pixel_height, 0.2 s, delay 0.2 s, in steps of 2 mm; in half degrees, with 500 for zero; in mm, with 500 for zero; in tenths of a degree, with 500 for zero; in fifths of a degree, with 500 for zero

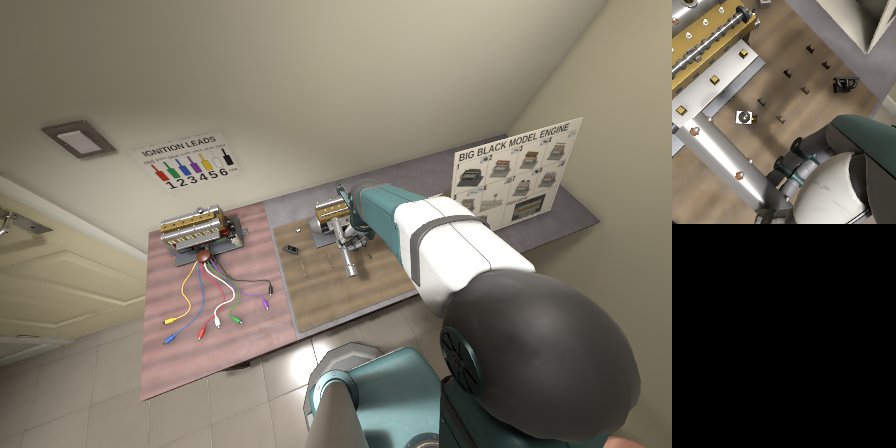R 30 621 287, -57 80 -21, 76 60 23, 19, tips 15 29 124, 24 63 125, 7 63 125. Base. Head 71 60. Camera 1709, 0 87 50, 100 0 0

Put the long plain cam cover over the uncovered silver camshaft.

R343228547525443501485t500505499i500497499m500498499 B500500500 E499500
